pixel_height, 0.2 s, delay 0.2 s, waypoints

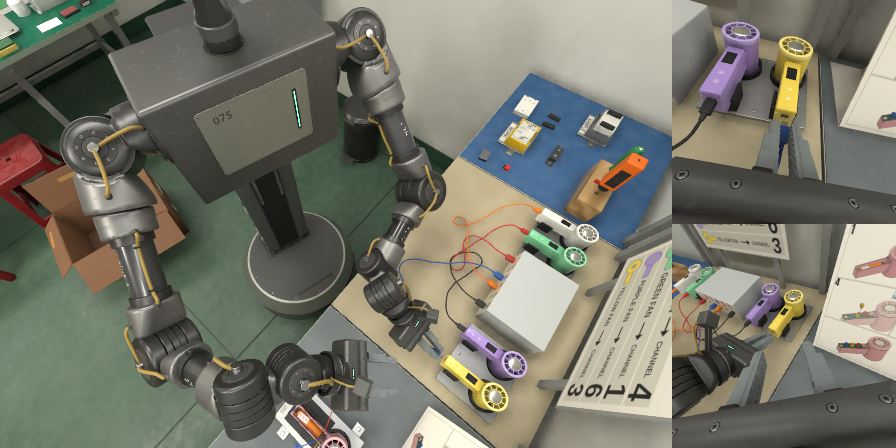R 87 673 11, 81 59 -1, -1 0 -100, 43. L 222 829 69, 62 57 -54, -66 0 -75, 11. Base. Camera 894, -2 89 45, 100 2 0

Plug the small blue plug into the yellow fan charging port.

R389375221 L435350064500500500489 B500500500
